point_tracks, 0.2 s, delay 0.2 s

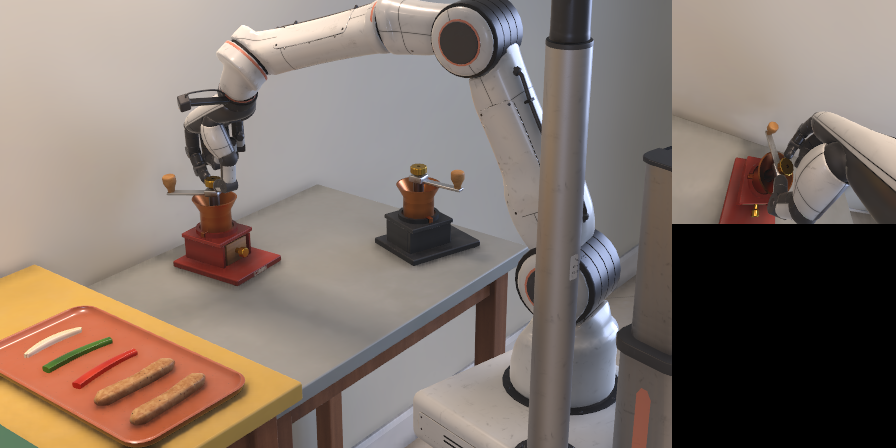R -213 -63 1964, 5 92 40, -53 -31 79, 18, tips 24 39 155, 24 95 156, 9 62 104, -14 58 90, -30 55 82. Camera 866, -3 -92 -40
0: (207.0, 121.7, 1.916)
1: (218.3, 190.0, 1.949)
2: (208.8, 183.8, 1.979)
3: (0.024, 0.039, 0.155)
4: (0.024, 0.095, 0.156)
5: (0.009, 0.062, 0.104)
6: (-0.014, 0.058, 0.090)
7: (-0.030, 0.055, 0.082)

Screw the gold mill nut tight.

0: (207.9, 121.1, 1.918)
1: (221.5, 188.1, 1.957)
2: (205.4, 184.2, 1.976)
3: (0.024, 0.040, 0.155)
4: (0.024, 0.094, 0.156)
5: (0.009, 0.061, 0.106)
6: (-0.014, 0.058, 0.093)
7: (-0.030, 0.055, 0.085)
